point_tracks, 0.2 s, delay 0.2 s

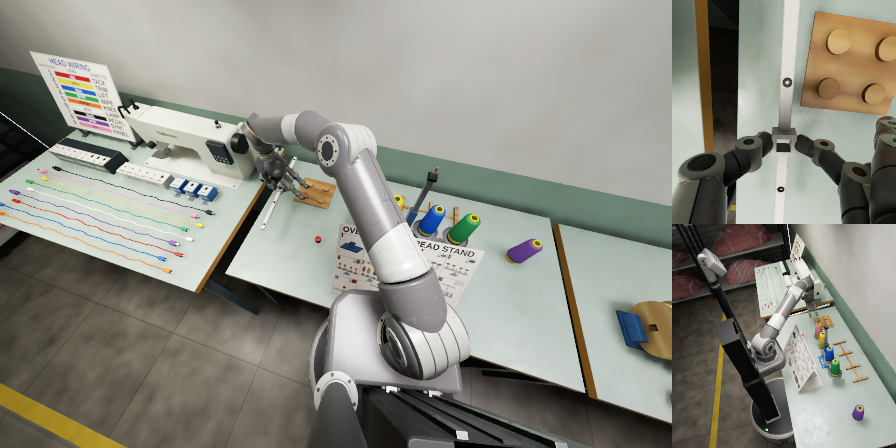R -238 -156 952, 4 51 86, 97 18 -15, 21, tips 0 -24 175, 30 109 170, 0 21 177, -30 108 170. Base. Camera 1568, 0 -51 -86
0: (271.0, 165.7, 0.849)
1: (274.4, 185.6, 0.955)
2: (283.5, 187.2, 0.949)
3: (0.000, -0.024, 0.175)
4: (0.030, 0.109, 0.170)
5: (0.000, 0.021, 0.177)
6: (-0.030, 0.108, 0.170)
base: (0.000, 0.000, 0.000)

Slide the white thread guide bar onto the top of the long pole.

0: (283.9, 153.2, 0.760)
1: (287.8, 177.5, 0.864)
2: (294.7, 177.4, 0.862)
3: (0.000, 0.000, 0.165)
5: (0.000, -0.014, 0.160)
6: (-0.030, 0.103, 0.172)
